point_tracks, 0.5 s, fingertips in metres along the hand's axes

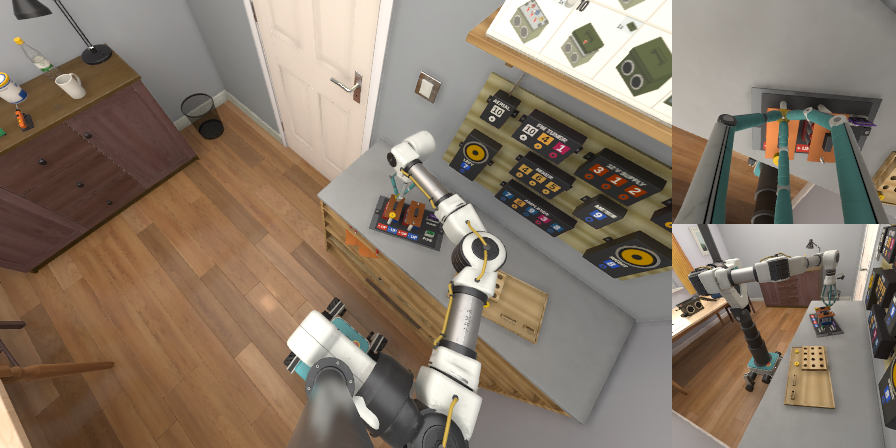R 256 -120 1080, 1 40 92, 71 64 -29, 9, tips 0 -11 200, 9 5 199, -9 5 199. Base. Camera 1045, 0 -40 -92
0: (405.1, 176.9, 0.970)
1: (395.5, 191.4, 1.084)
2: (401.0, 195.7, 1.076)
3 thumb: (0.000, -0.011, 0.200)
4 index: (0.009, 0.005, 0.199)
5 middle: (-0.009, 0.005, 0.199)
base: (0.000, 0.000, 0.000)

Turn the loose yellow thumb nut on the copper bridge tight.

0: (405.0, 176.8, 0.968)
1: (394.4, 193.3, 1.078)
2: (401.7, 193.4, 1.078)
3 thumb: (0.000, -0.010, 0.199)
5 middle: (-0.010, 0.005, 0.200)
